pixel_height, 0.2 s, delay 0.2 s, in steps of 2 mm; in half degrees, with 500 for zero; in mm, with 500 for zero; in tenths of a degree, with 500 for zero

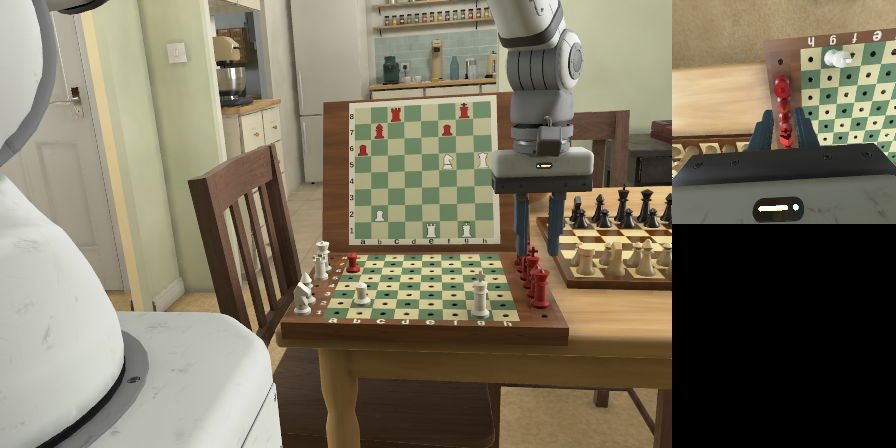R 242 231 660, 0 100 -1, -99 0 17, 27. Base. Camera 1075, -2 27 96, 100 7 0

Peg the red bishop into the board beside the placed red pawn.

R535274402
